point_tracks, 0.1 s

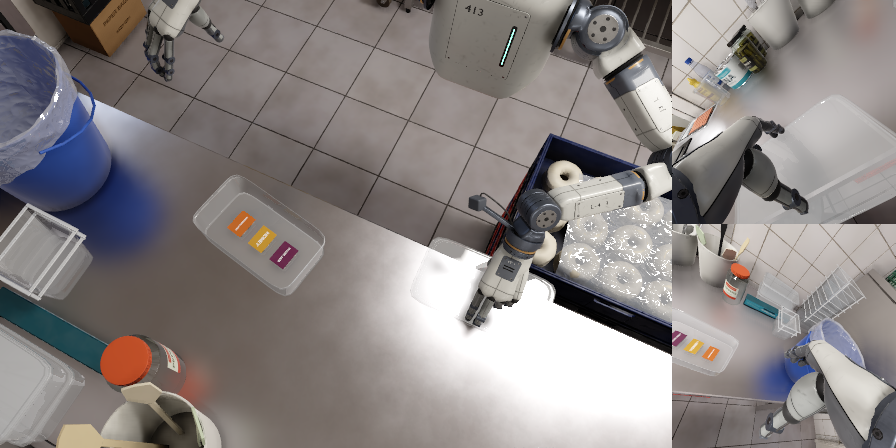R -255 -300 952, 4 40 92, -73 64 -25, 96, tips 15 -12 123, 21 106 124, 4 106 125, -13 107 122, -28 104 102. L 296 138 1075, 2 43 90, 46 -81 37, 96, tips 15 11 123, 23 -106 124, 6 -108 125, -10 -40 66, -21 -39 60. Camera 1926, -4 -40 -92
0: (169.6, 1.0, 0.842)
1: (216.9, 35.8, 0.966)
2: (164.8, 72.2, 0.938)
3: (0.015, -0.012, 0.123)
4: (0.021, 0.106, 0.124)
5: (0.004, 0.106, 0.125)
6: (-0.013, 0.107, 0.122)
7: (-0.028, 0.104, 0.102)
10: (498.0, 270.7, 0.967)
11: (492.9, 267.5, 1.097)
12: (472.4, 317.0, 1.053)
13: (0.015, 0.011, 0.123)
14: (0.023, -0.106, 0.124)
15: (0.006, -0.108, 0.125)
16: (-0.010, -0.040, 0.066)
17: (-0.021, -0.039, 0.060)

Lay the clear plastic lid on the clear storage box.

0: (169.5, 1.5, 0.842)
1: (216.9, 36.2, 0.966)
2: (164.8, 72.7, 0.937)
10: (496.9, 265.5, 0.981)
11: (492.3, 261.9, 1.111)
12: (471.9, 310.7, 1.070)
13: (0.016, 0.013, 0.122)
15: (0.006, -0.103, 0.126)
